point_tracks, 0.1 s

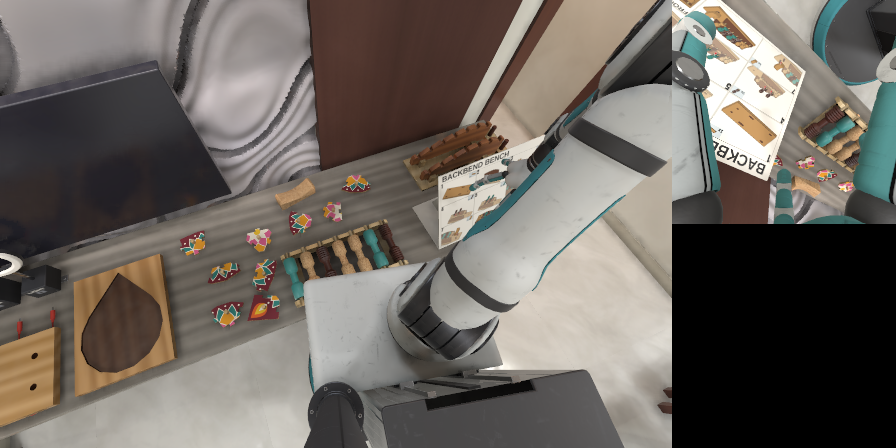R 465 -66 824, 0 44 90, -99 14 -7, 158, tips 0 -90 147, 113 -37 129, 53 73 147, -53 73 147, -113 -37 129. Base. Camera 1033, 0 -43 -90
0: (530.7, 173.1, 0.716)
1: (535.7, 194.5, 0.830)
2: (473.9, 203.3, 0.818)
3: (0.000, -0.090, 0.147)
4: (0.113, -0.037, 0.129)
5: (0.053, 0.073, 0.147)
6: (-0.053, 0.073, 0.147)
7: (-0.113, -0.037, 0.129)
base: (0.000, 0.000, 0.000)

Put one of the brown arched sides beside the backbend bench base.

0: (530.5, 173.1, 0.716)
1: (535.6, 194.4, 0.830)
2: (473.7, 203.3, 0.818)
base: (0.010, -0.032, 0.000)
